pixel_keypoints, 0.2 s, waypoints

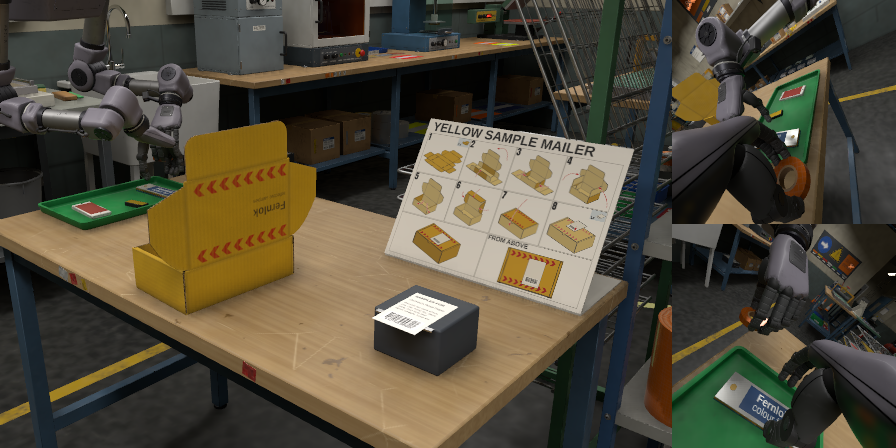R -464 -135 1807, 0 94 35, 63 -28 73, 53, tips 15 13 124, 24 81 125, 5 81 125, -14 82 122, -35 82 110. L -487 -195 1939, -1 95 31, 5 -31 95, 46, tips 15 -13 124, 23 -74 125, 5 -74 126, -12 -66 121, -32 -67 110. Base. Camera 1342, 0 -94 -33

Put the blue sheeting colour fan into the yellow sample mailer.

R318355500310429498335418502t500500500i500500500r500500500l500500500 L324331500329392496324398504t502477496i499513498m500509498r500500500l500500500 B500500500
